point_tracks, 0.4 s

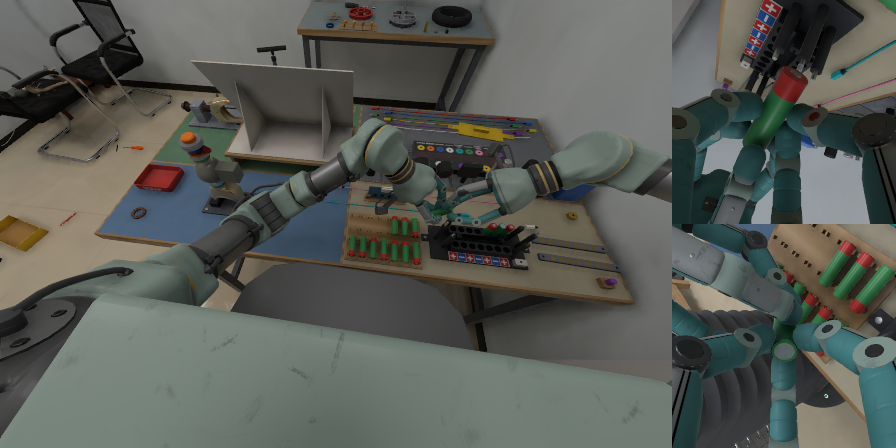R 269 -35 522, -71 30 64, 69 46 55, 14, tips 0 -15 146, 13 8 146, -13 7 146. L 243 -38 543, 70 45 55, -54 -18 82, 12, tips 0 11 145, 22 -12 146, -7 0 145. Base. Camera 616, 0 -51 -86
0: (512.8, 187.0, 0.446)
1: (447.3, 204.2, 0.513)
2: (453.2, 211.5, 0.532)
3: (0.000, -0.015, 0.146)
4: (0.013, 0.008, 0.146)
5: (-0.013, 0.007, 0.146)
10: (409.4, 179.9, 0.477)
11: (429.2, 206.5, 0.556)
12: (441.2, 208.1, 0.530)
13: (0.000, 0.011, 0.145)
14: (0.022, -0.012, 0.146)
15: (-0.007, 0.000, 0.145)
base: (0.000, 0.000, 0.000)

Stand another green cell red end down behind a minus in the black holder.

0: (512.7, 187.0, 0.446)
1: (448.5, 205.7, 0.517)
2: (452.0, 210.0, 0.528)
3: (0.000, -0.004, 0.141)
4: (0.001, 0.000, 0.139)
5: (0.002, -0.001, 0.138)
10: (409.4, 179.9, 0.477)
11: (426.1, 206.1, 0.564)
12: (444.7, 208.6, 0.522)
13: (0.000, 0.021, 0.146)
14: (0.029, -0.016, 0.147)
15: (-0.022, -0.011, 0.146)
